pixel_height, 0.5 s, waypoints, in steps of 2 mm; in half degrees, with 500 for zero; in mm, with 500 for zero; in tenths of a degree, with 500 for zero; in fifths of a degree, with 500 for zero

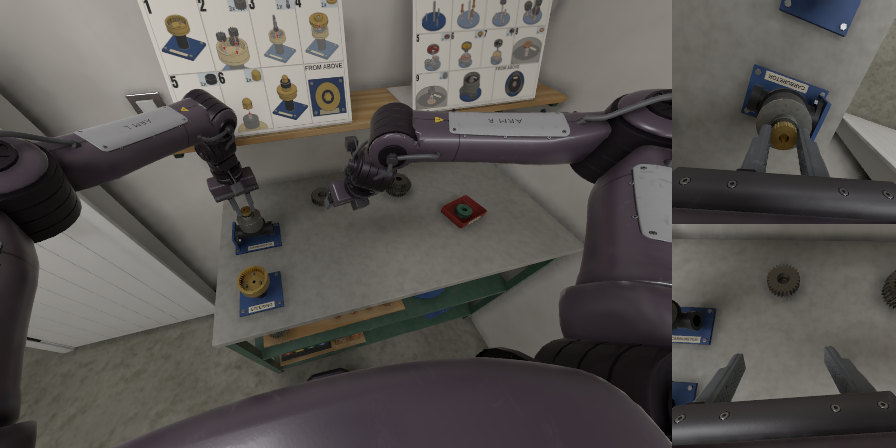R 25 427 426, -20 85 49, 93 0 38, 88. L -266 486 445, 0 100 0, -87 0 -48, 28. Base. Head -12 51. Camera 1497, 0 78 62, 100 0 0

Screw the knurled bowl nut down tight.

R344199535 L244208505500625500488 B500500500 E500500
